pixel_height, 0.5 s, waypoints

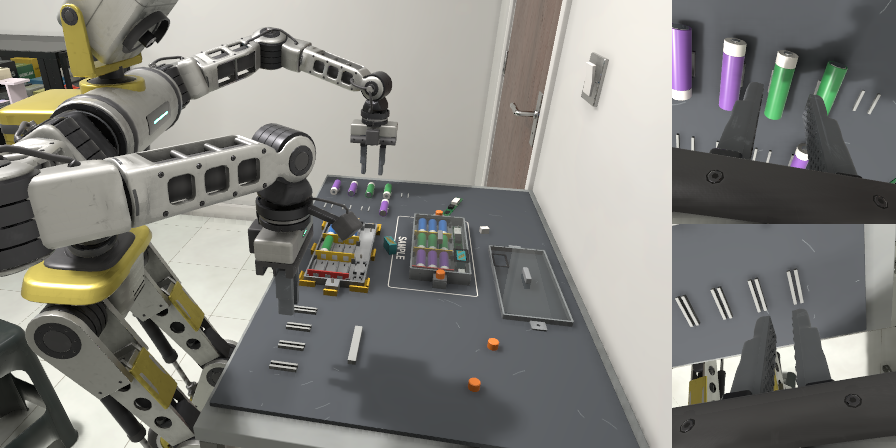R -59 396 548, 0 100 1, -18 1 -98, 15. L 98 445 1184, 0 100 0, 99 0 -17, 32. Base. Camera 516, 1 45 89, 100 -1 0

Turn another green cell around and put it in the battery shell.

R288299120500500500500 L369185027500501500500 B500500500
